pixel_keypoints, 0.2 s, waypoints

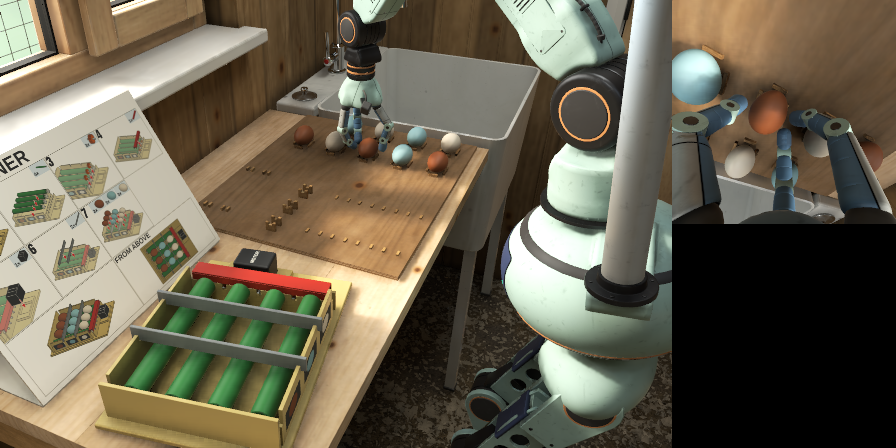R 52 -184 1396, 0 84 54, -91 -23 35, 41, tips 0 -54 147, 13 8 146, -13 8 146. Base. Camera 650, 0 -84 -55

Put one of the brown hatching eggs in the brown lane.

R523298500533378501512371499t500509500i497498500m502498500
